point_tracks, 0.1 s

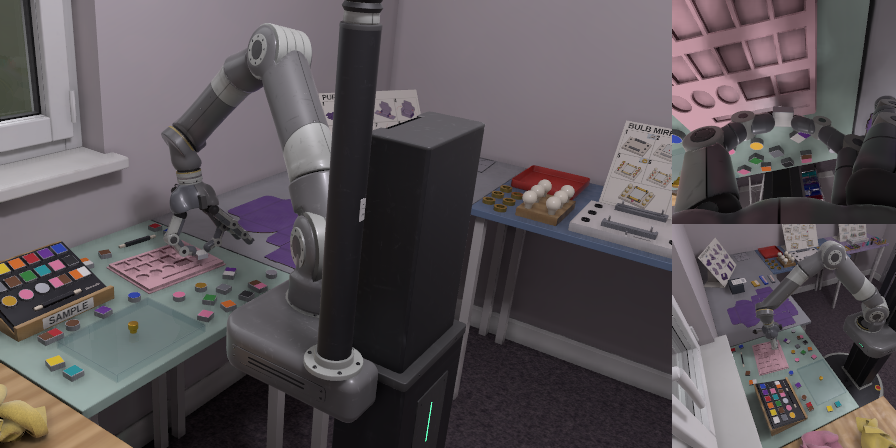R -329 68 1630, 9 95 29, 81 -23 54, 19, tips 0 -24 158, 30 118 162, 0 19 160, -30 118 162. Base. Camera 756, 7 -92 -39
0: (192.7, 203.4, 1.596)
1: (192.5, 252.9, 1.619)
2: (207.3, 248.7, 1.641)
3: (0.000, -0.024, 0.158)
4: (0.030, 0.118, 0.162)
5: (0.000, 0.019, 0.160)
6: (-0.030, 0.118, 0.162)
base: (0.000, 0.000, 0.000)

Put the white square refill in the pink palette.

0: (171.4, 202.8, 1.585)
1: (172.3, 252.5, 1.609)
2: (185.8, 248.4, 1.631)
3: (0.000, -0.022, 0.157)
4: (0.030, 0.119, 0.162)
5: (0.000, 0.018, 0.159)
6: (-0.030, 0.119, 0.162)
